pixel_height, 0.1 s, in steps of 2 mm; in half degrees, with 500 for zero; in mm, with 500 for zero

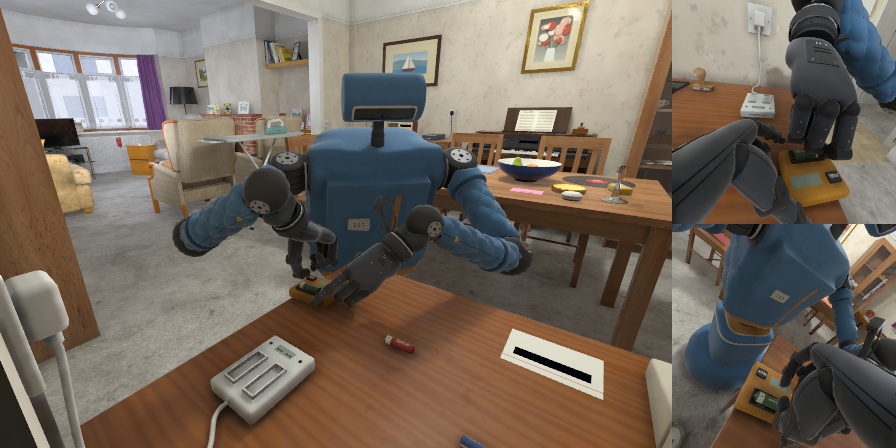R -50 310 572, 0 100 0, 67 0 74, 3, tips 17 32 107, 25 60 109, 6 44 75, -13 40 66. L -4 342 568, -59 73 36, 47 -5 88, 71, tips 17 13 122, 29 -105 124, 6 -44 75, -13 -40 67. Camera 1108, 0 33 94, 100 1 0

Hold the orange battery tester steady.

R311276396500501500501t500500500i501500500m500500500r500500500 L334292378500500500500t500500500i500500500m500500500r500500500
